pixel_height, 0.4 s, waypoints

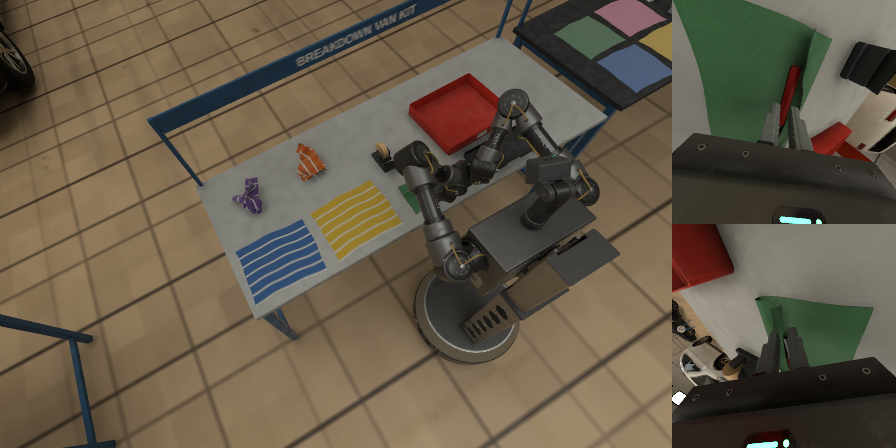R 391 1369 914, -40 77 50, 37 64 -68, 13. L 278 1369 856, -20 76 61, -37 -64 68, 13. Base. Camera 1407, -8 89 45, 100 9 0

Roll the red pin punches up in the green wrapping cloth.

R450175042496500498500 L425188042496500498500 B500500500
